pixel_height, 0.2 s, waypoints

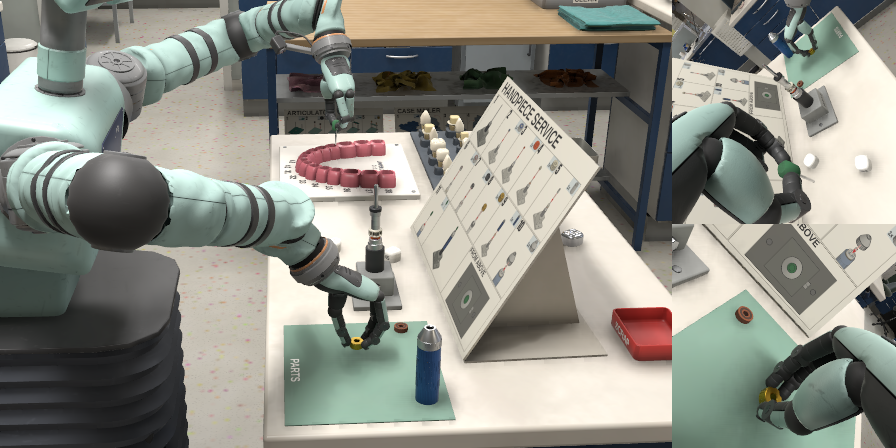R 25 613 1023, 0 100 0, 100 0 6, 11, tips 13 27 105, 20 51 105, 6 51 106. L 2 458 1411, 0 100 0, -40 0 92, 4, tips 15 -27 90, 16 -48 92, 5 -38 54. Base. Camera 642, 0 40 91, 100 0 0

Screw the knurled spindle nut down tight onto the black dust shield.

R356313060499497500489t501510497i499496499m499494497 L337128185500500500496t500497499i500504498m500500500 B500500500
